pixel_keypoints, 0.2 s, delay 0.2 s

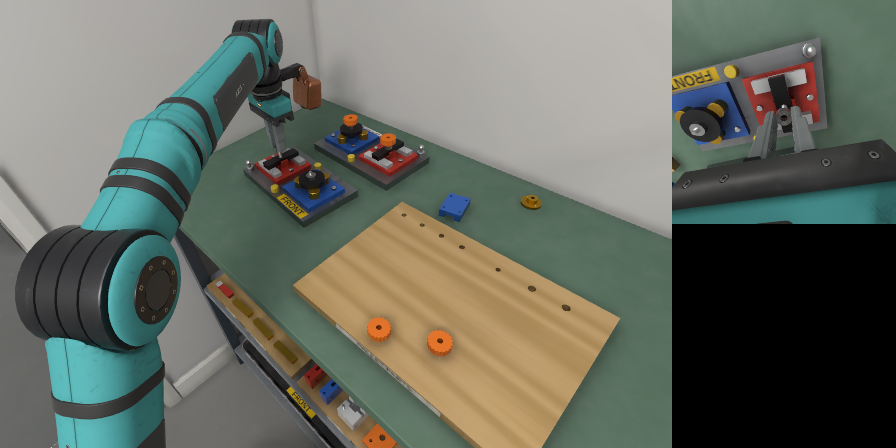R -135 -186 913, 8 73 68, -62 -50 61, 19. Camera 560, -8 -73 -68

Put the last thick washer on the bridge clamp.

R432311507444386513440381500
